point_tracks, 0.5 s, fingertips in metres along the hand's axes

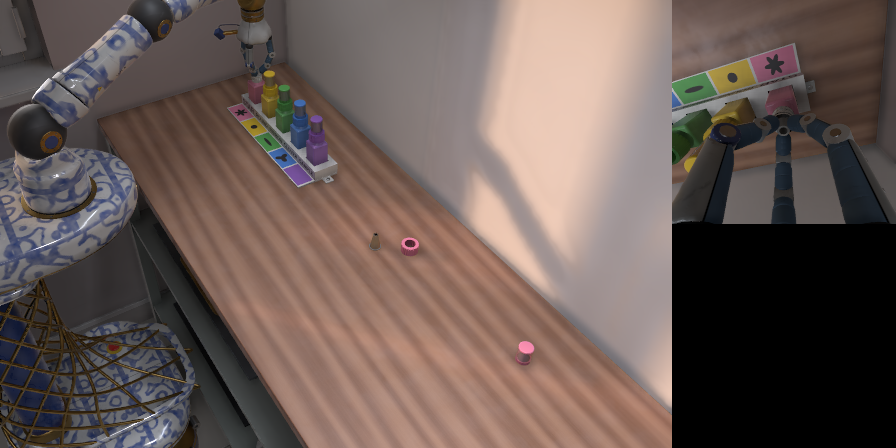R -216 -421 1880, -2 73 69, 24 -66 71, 12, tips 0 -14 147, 12 6 147, -12 6 147. Base. Camera 1110, 1 -73 -69
0: (252.5, 26.9, 1.798)
1: (253.4, 70.6, 1.869)
2: (257.1, 64.7, 1.891)
3 thumb: (0.000, -0.014, 0.147)
4 index: (0.012, 0.006, 0.147)
5 middle: (-0.012, 0.006, 0.147)
base: (0.000, 0.000, 0.000)

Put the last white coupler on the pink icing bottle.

0: (252.5, 26.5, 1.797)
1: (252.7, 71.4, 1.864)
2: (257.8, 63.2, 1.895)
3 thumb: (0.000, -0.019, 0.146)
4 index: (0.017, 0.009, 0.147)
5 middle: (-0.018, 0.010, 0.147)
